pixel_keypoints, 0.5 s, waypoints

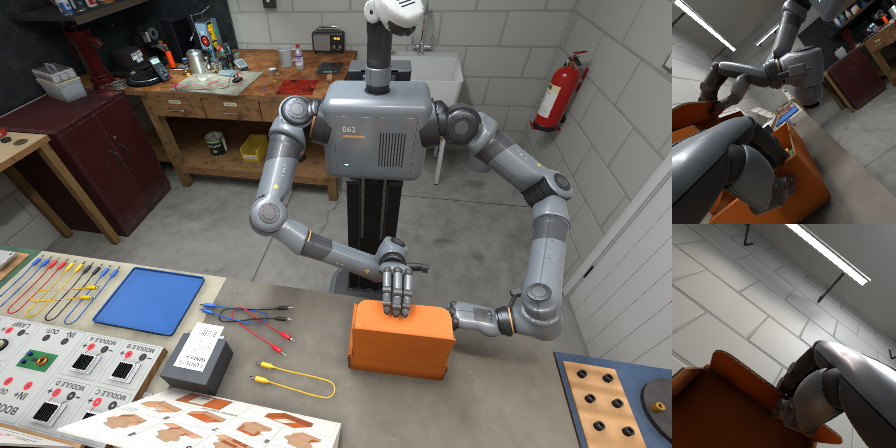R 137 184 677, -12 84 -53, -7 -54 -84, 0, tips 17 38 123, 24 52 124, 6 52 124, -13 52 121. L 271 257 819, -45 56 69, 87 45 20, 4, tips 17 -37 121, 24 -58 125, 6 -58 125, -14 -59 121. Base. Camera 831, -4 -71 -70

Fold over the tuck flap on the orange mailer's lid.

R565553505563632523564629514t500498500i500504500m500504501r500505501 L640625506606652505602649507t503472487i498524488m500513493r500505498 B500500500
